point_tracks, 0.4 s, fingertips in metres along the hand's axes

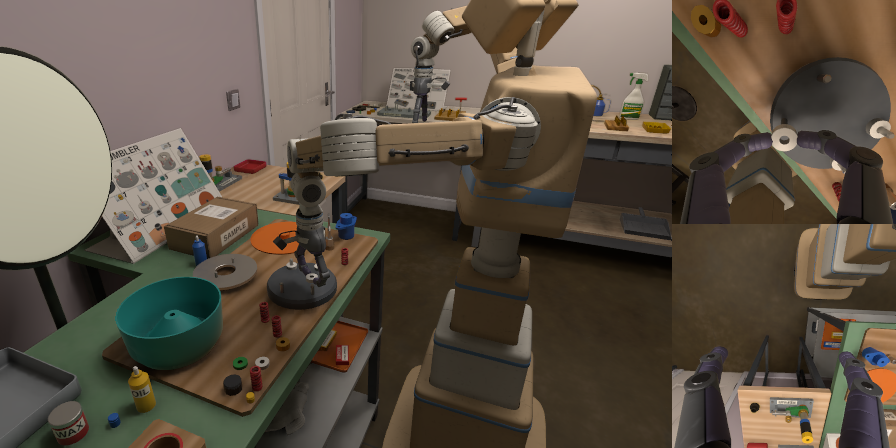R 285 -346 1446, 2 90 44, -39 41 -82, 126, tips 0 -74 146, 0 74 147. L -56 134 1006, 1 90 44, -55 -36 75, 23, tips 0 21 129, 0 -19 130. Base. Camera 1495, -1 -90 -45
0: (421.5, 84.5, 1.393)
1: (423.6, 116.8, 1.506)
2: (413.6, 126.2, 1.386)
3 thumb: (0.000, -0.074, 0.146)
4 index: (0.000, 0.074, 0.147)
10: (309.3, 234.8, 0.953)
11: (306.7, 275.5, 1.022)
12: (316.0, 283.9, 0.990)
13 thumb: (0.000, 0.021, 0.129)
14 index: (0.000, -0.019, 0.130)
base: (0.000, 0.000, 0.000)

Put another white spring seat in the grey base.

0: (421.5, 84.5, 1.392)
1: (423.7, 116.8, 1.506)
2: (413.6, 126.2, 1.386)
10: (309.6, 242.4, 0.962)
11: (308.5, 283.6, 1.025)
12: (314.6, 289.3, 1.004)
13 thumb: (0.000, 0.016, 0.127)
14 index: (0.000, -0.011, 0.127)
